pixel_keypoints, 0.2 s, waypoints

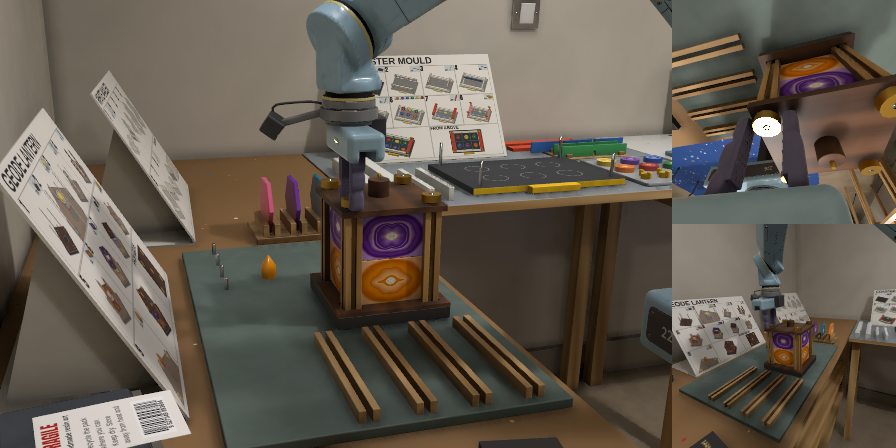R 15 -38 910, 0 96 29, -26 -28 92, 30. Base. Camera 406, 0 -96 -29

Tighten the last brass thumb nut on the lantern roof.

R506307496521459503493448490 B500500500
